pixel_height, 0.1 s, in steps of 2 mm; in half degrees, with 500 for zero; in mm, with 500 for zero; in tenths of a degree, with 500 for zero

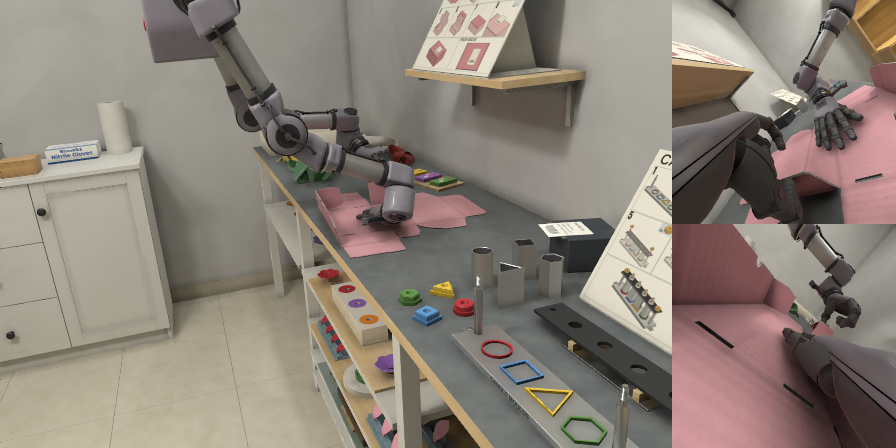R 72 562 1447, -6 94 33, -19 -34 92, 30, tips 56 104 74, 30 144 97, 5 153 102, -20 145 97, -44 119 89. L 100 452 1638, 28 85 -44, -45 53 72, 24, tips 17 -21 107, 23 -75 110, 5 -44 74, -11 -40 66, -27 -38 59. Base. Camera 1318, -3 33 94, 100 8 0

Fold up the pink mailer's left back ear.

R376242374495499500485t500500500i499498502m500486514r500500500l499504495 L382183434497500499501t500501501i500500500m500500499r500500499l500500499 B500500500
